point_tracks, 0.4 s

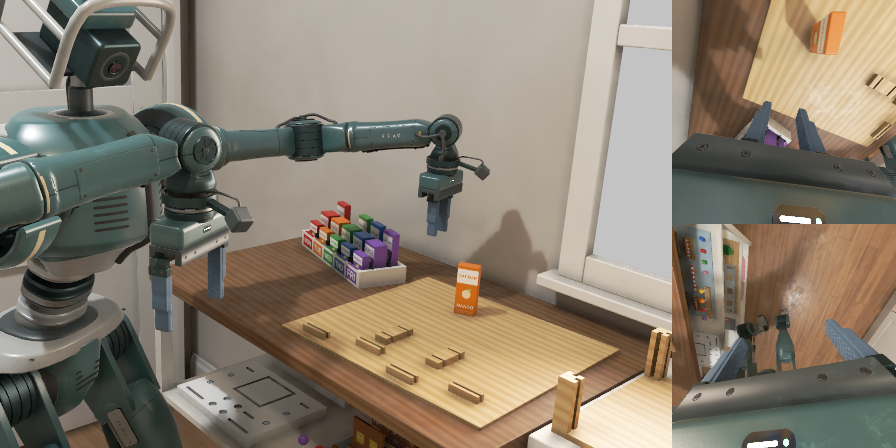R -187 104 1019, -4 96 29, -39 25 -89, 110. L 215 8 1672, -5 96 29, -58 21 -79, 35. Base. Camera 647, 4 -96 -29
0: (189.3, 214.3, 0.984)
1: (216.5, 287.1, 1.076)
2: (160.7, 321.5, 0.961)
10: (441.2, 171.5, 1.638)
11: (430.1, 229.5, 1.651)
12: (442.5, 223.9, 1.694)
base: (0.000, 0.000, 0.000)

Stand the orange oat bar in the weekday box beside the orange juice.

0: (189.2, 214.4, 0.984)
1: (216.4, 287.1, 1.076)
2: (160.6, 321.6, 0.961)
10: (470.1, 183.2, 1.564)
11: (460.7, 244.3, 1.574)
12: (468.4, 237.0, 1.623)
